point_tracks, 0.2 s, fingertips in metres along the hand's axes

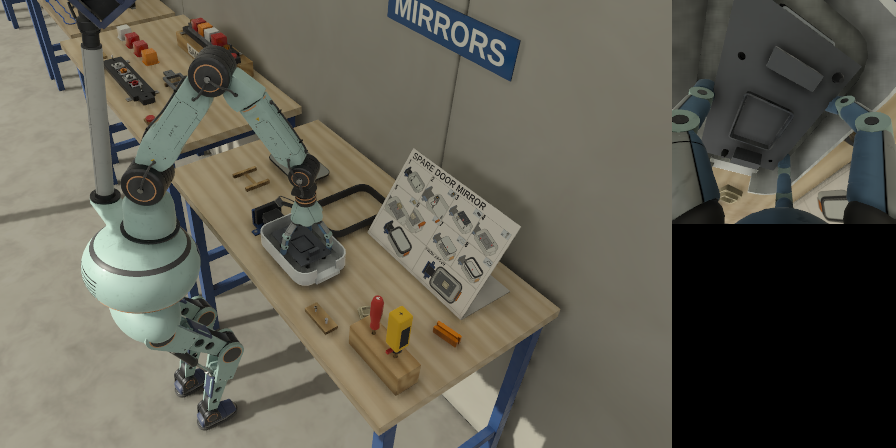R -82 48 1767, 1 75 66, 83 -38 41, 120, tips 0 -84 144, 45 30 147, -56 33 148. Base. Camera 1241, 2 -76 -65
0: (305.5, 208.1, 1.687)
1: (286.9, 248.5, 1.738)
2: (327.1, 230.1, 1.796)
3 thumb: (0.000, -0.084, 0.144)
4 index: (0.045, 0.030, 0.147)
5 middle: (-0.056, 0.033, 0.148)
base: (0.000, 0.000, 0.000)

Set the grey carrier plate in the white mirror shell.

0: (305.6, 208.1, 1.687)
1: (286.9, 248.5, 1.738)
2: (327.0, 230.2, 1.796)
3 thumb: (0.000, -0.086, 0.144)
4 index: (0.046, 0.031, 0.148)
5 middle: (-0.057, 0.033, 0.148)
